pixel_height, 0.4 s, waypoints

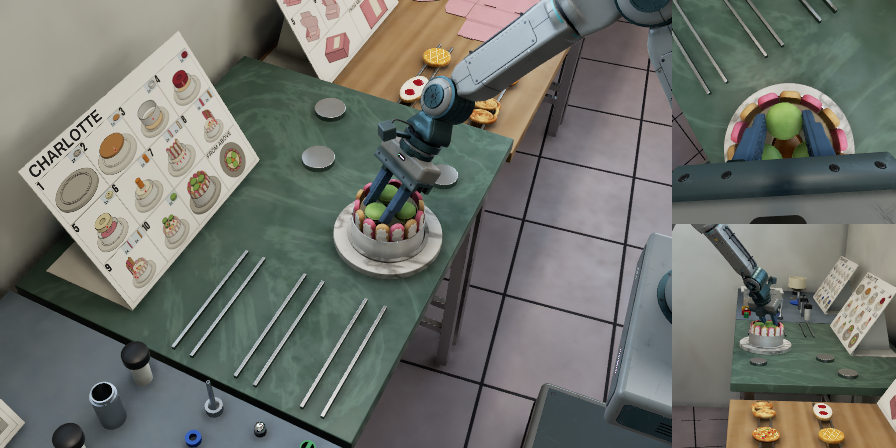R 69 972 925, -49 81 -31, -54 0 84, 39. Base. Camera 1065, 0 74 67, 100 1 0

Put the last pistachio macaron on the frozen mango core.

R378207092500501499504 B500500500
